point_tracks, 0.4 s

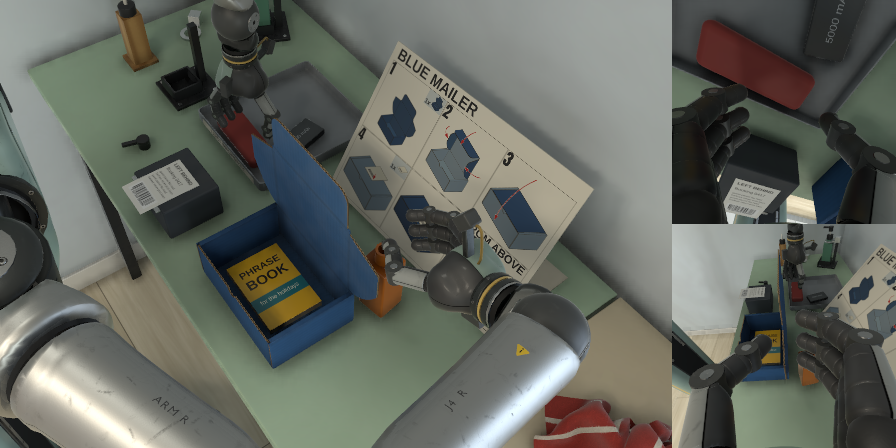R 88 20 896, -54 -39 75, 82 -45 36, 23, tips 0 -21 145, 23 19 147, 0 19 147, -23 19 147. L -162 -190 1342, 0 61 79, 84 43 -33, 67, tips 0 43 145, 23 -41 147, 0 -41 147, -23 -41 147. Base. Camera 1041, 0 -62 -79
0: (471.8, 283.3, 0.807)
1: (392.2, 247.4, 0.889)
2: (419.2, 231.6, 0.904)
3: (0.000, -0.021, 0.145)
4: (0.023, 0.019, 0.147)
5: (0.000, 0.019, 0.147)
6: (-0.023, 0.019, 0.147)
10: (241.2, 70.0, 1.248)
11: (266.4, 129.8, 1.328)
12: (229.1, 111.6, 1.357)
13: (0.000, 0.043, 0.145)
14: (0.023, -0.041, 0.147)
15: (0.000, -0.041, 0.147)
16: (-0.023, -0.041, 0.147)
base: (0.000, 0.000, 0.000)

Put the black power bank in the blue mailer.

0: (472.1, 283.4, 0.806)
1: (392.4, 247.4, 0.888)
2: (419.5, 231.5, 0.903)
4: (0.023, 0.020, 0.147)
5: (0.000, 0.020, 0.147)
6: (-0.023, 0.020, 0.147)
10: (291.5, 58.4, 1.284)
11: (311.7, 118.3, 1.363)
12: (277.2, 98.2, 1.396)
13: (0.000, 0.044, 0.145)
14: (0.023, -0.042, 0.147)
16: (-0.023, -0.042, 0.147)
